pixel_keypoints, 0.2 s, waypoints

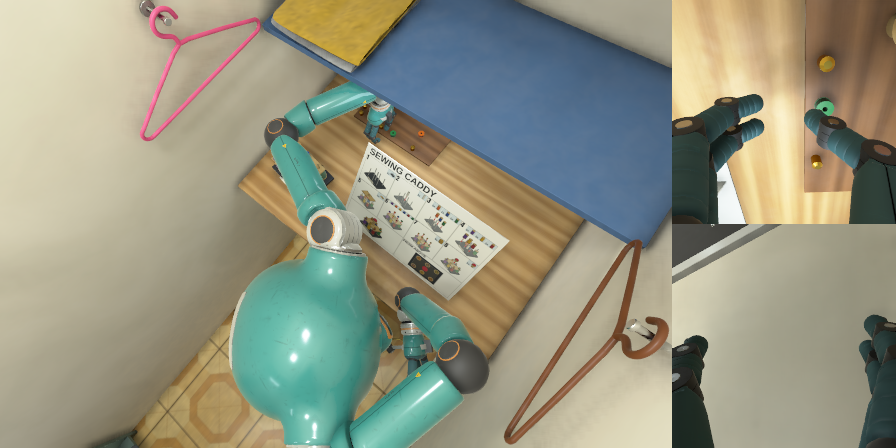R 212 429 856, 6 96 -29, 47 23 85, 126, tips 0 -75 146, 12 74 147, -12 74 147. L 149 -304 1133, 13 30 94, 73 -67 11, 34, tips 0 26 146, 12 -25 146, -12 -25 146. Base. Camera 1073, -13 -29 -95

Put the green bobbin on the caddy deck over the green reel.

R577679500575764500590746500 L555322508561347507547363508t500500500i500500500m500499500 B500500500
